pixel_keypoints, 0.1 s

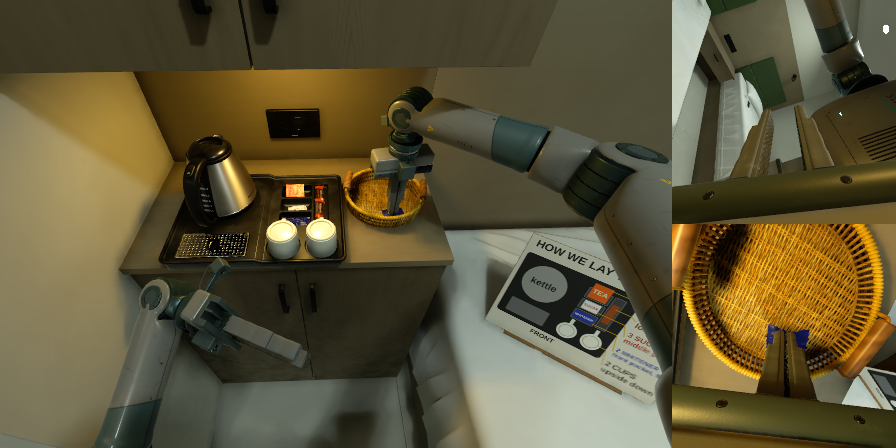R 143 -43 793, 0 67 74, 98 -13 12, 2. L -61 191 463, 91 22 -36, -17 -59 -79, 28. Base. Head -2 47. Camera 1467, 0 -68 -73

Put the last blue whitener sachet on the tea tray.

R562407477547461491559459491 L394651500 B500500500
